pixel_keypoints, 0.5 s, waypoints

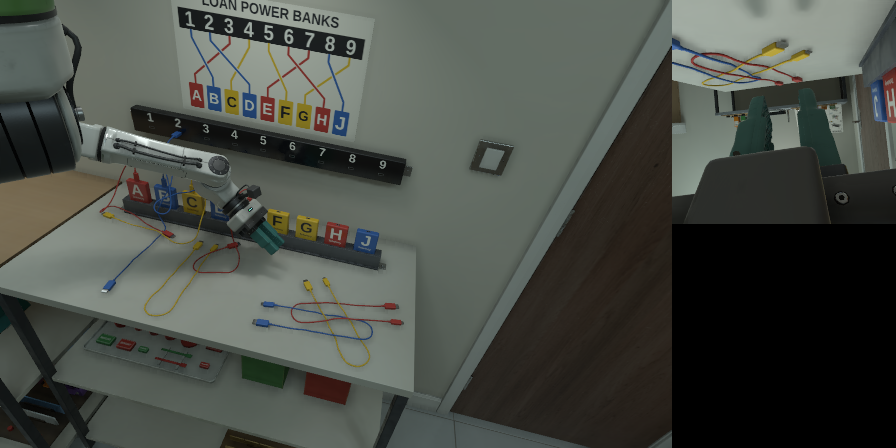R -155 54 926, 68 72 17, 29 -47 83, 24. Base. Camera 1549, 13 -81 -58

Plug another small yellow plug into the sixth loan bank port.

R457469463458543483472532482 B501500500
